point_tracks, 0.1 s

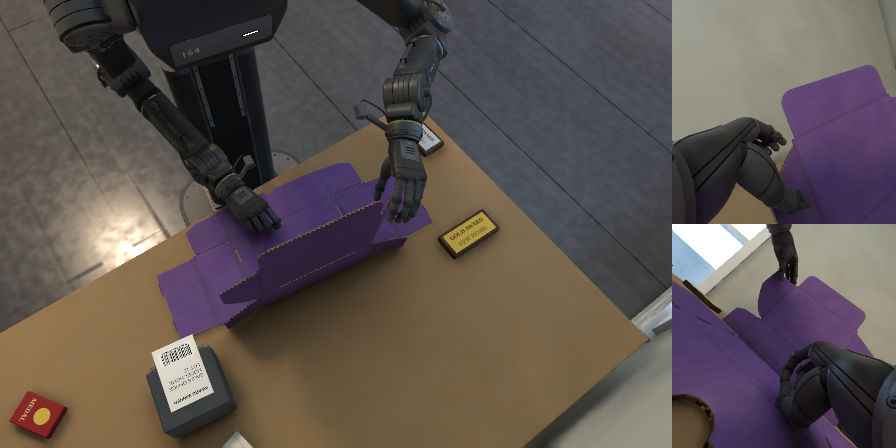R -133 16 1152, 46 79 41, 51 14 -85, 0, tips 14 37 87, 18 46 88, 5 37 57, -8 35 51, -18 34 46. L 87 -33 947, -30 86 40, -29 -49 82, 66, tips 13 0 104, 17 -79 106, 3 -79 105, -11 -79 102, -22 -77 91. Base. Camera 1038, 1 -47 -88
0: (242.7, 184.7, 1.103)
1: (270.8, 229.9, 1.161)
2: (274.6, 231.3, 1.144)
3: (0.014, 0.037, 0.087)
4: (0.018, 0.046, 0.088)
5: (0.005, 0.037, 0.057)
6: (-0.008, 0.035, 0.051)
7: (-0.018, 0.034, 0.046)
10: (409.6, 141.1, 0.898)
11: (376.2, 193.5, 0.982)
12: (394.3, 216.2, 0.911)
13: (0.013, 0.000, 0.104)
14: (0.017, -0.079, 0.106)
15: (0.003, -0.079, 0.105)
16: (-0.011, -0.079, 0.102)
17: (-0.022, -0.077, 0.091)
base: (0.000, 0.000, 0.000)

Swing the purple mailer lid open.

0: (243.4, 188.1, 1.112)
1: (271.4, 232.8, 1.170)
2: (275.3, 234.3, 1.152)
3: (0.014, 0.030, 0.089)
4: (0.019, 0.048, 0.091)
5: (0.005, 0.037, 0.058)
7: (-0.017, 0.034, 0.046)
10: (408.3, 149.9, 0.904)
11: (374.5, 197.8, 0.993)
12: (387.4, 222.7, 0.923)
17: (-0.023, -0.080, 0.090)
